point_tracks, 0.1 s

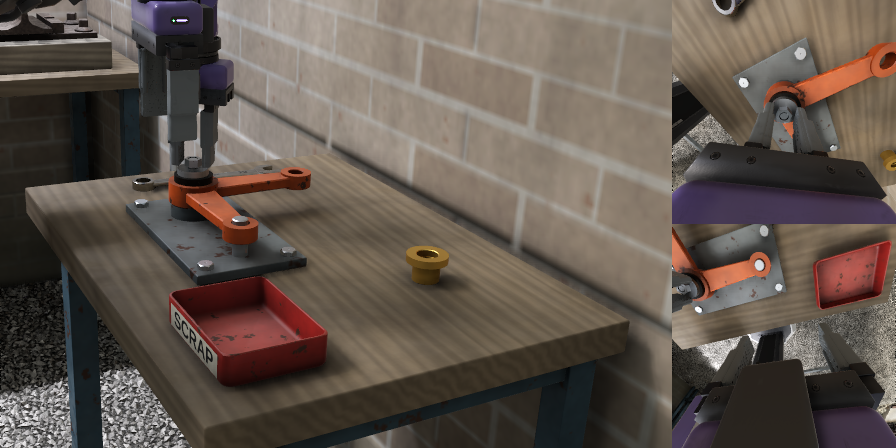R -177 -114 993, -5 93 36, 43 34 -83, 94. L -184 -89 1215, -5 93 35, 99 9 -8, 29. Base. Camera 450, 5 -93 -35
0: (164.9, -0.7, 0.951)
1: (152.1, 102.5, 1.041)
2: (182.8, 129.1, 0.946)
10: (191.8, 61.4, 1.173)
11: (210.7, 155.5, 1.213)
12: (173.4, 152.4, 1.217)
base: (0.000, 0.000, 0.000)

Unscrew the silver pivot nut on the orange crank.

0: (165.1, -0.6, 0.951)
1: (152.3, 102.7, 1.041)
2: (183.1, 129.2, 0.946)
10: (192.0, 61.5, 1.172)
11: (204.3, 158.6, 1.200)
12: (180.3, 149.7, 1.230)
